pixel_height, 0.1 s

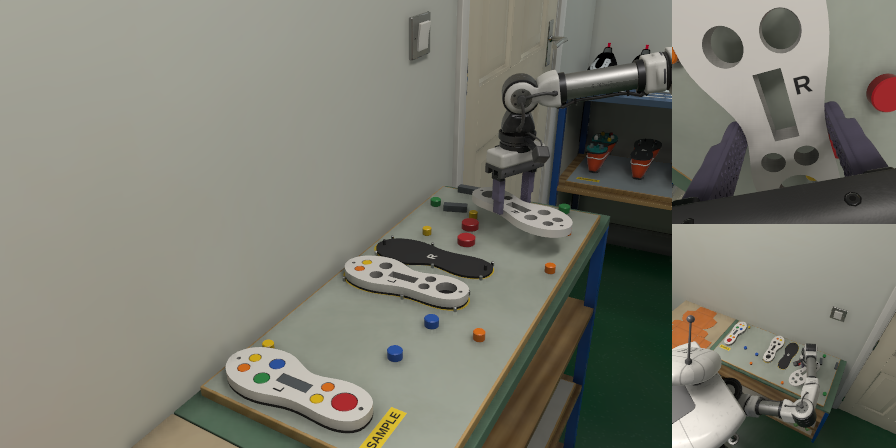R 327 535 1149, 0 100 0, -87 0 -48, 61. Base. Camera 623, -2 44 90, 100 5 0

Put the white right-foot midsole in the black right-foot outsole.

R505204087500462500492 B500500500
